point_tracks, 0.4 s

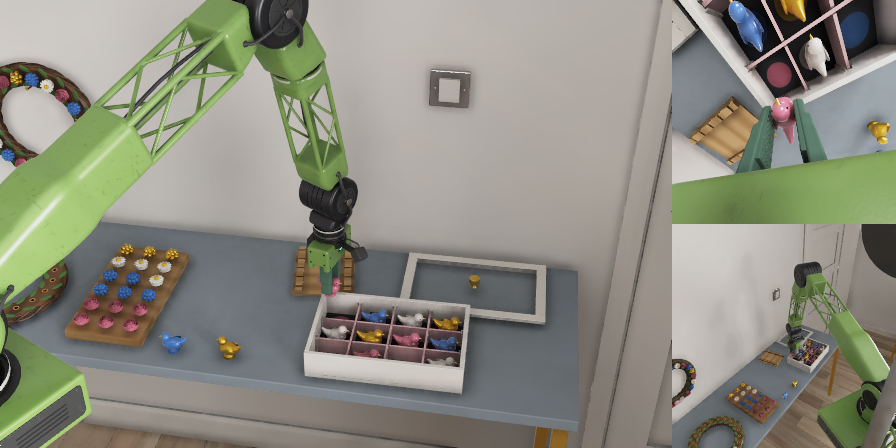R -11 139 2016, 2 83 56, -43 51 -74, 25. Base. Camera 1339, -2 -83 -56
0: (328.7, 242.2, 1.949)
1: (334.5, 282.7, 2.033)
2: (325.1, 294.7, 1.999)
base: (0.000, 0.000, 0.000)

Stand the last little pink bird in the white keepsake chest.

0: (339.7, 246.9, 1.948)
1: (342.2, 287.6, 2.031)
2: (338.7, 298.9, 1.999)
